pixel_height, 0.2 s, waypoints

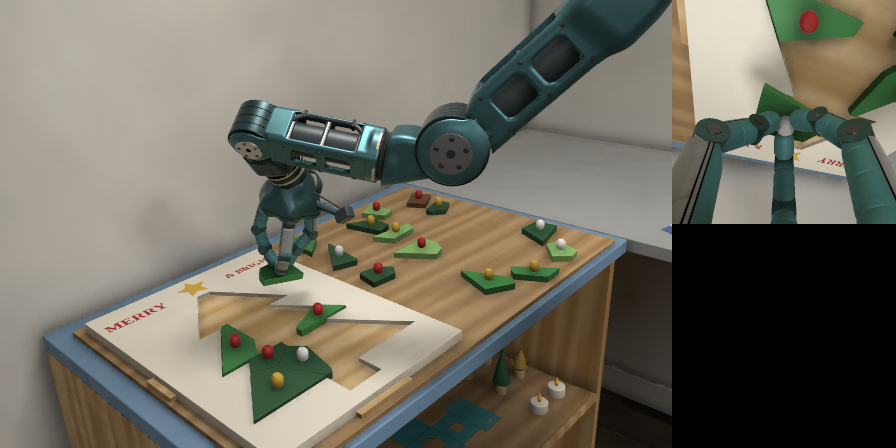R -115 465 971, -22 97 13, -81 -11 -58, 10, tips 0 -13 151, 13 7 152, -11 6 152. Base. Camera 566, -2 39 92, 100 6 0

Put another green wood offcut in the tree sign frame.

R291272094500461475490t500511495i486492492m514492491 B500500500
